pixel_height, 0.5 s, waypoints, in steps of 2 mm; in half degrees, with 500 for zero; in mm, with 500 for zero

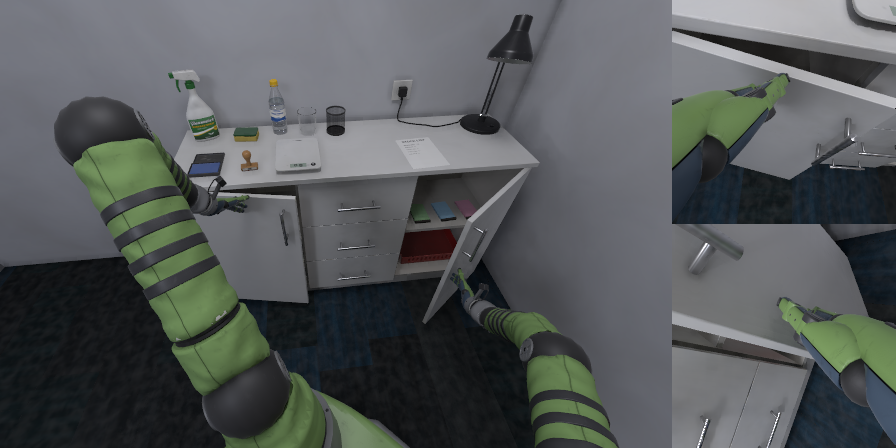R 377 952 629, -77 26 59, 62 51 59, 31, tips 63 122 85, 27 162 112, 4 174 118. L -272 689 668, 65 76 -8, 33 -37 -87, 31, tips 62 -122 85, 28 -163 112, 4 -174 119. Camera 1448, 0 71 70, 100 0 0

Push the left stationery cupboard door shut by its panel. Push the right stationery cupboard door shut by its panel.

R425273248499503499499i500499501m500500500 L253218376506504505501t500500500i500501500
